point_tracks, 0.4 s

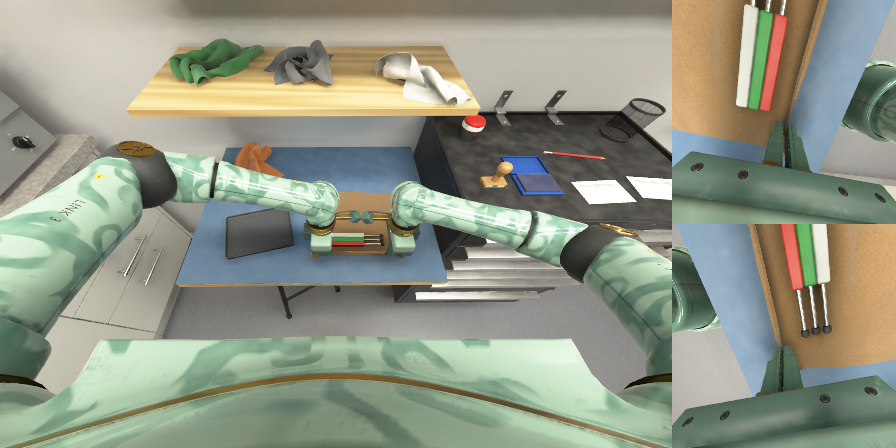R 158 76 635, 0 58 81, -1 -81 58, 2. L -35 75 639, 0 59 81, 0 81 -59, 5. Base. Head 0 58. Camera 1427, 0 -53 -85
0: (400.8, 225.5, 0.538)
1: (391.3, 253.3, 0.629)
2: (390.2, 246.4, 0.642)
10: (320.6, 224.8, 0.542)
11: (322.7, 253.1, 0.632)
12: (323.0, 245.4, 0.647)
base: (0.000, 0.000, 0.000)
head: (-0.001, 1.013)

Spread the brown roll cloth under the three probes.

0: (400.3, 215.9, 0.540)
1: (391.6, 247.4, 0.625)
2: (390.4, 241.6, 0.638)
10: (320.9, 216.6, 0.546)
11: (322.4, 247.9, 0.630)
12: (322.7, 242.1, 0.643)
